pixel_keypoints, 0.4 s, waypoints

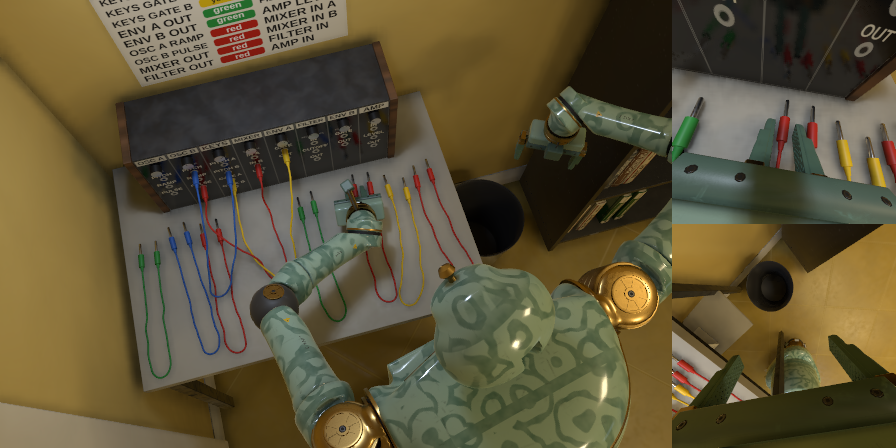R 476 -150 1427, 6 36 93, 97 20 -14, 110. L 48 -78 1539, -6 -47 88, 99 -16 -2, 23. Base. Camera 2227, -6 -36 -93

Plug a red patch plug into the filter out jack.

R720362500 L523485503527449503510454503 B500500500
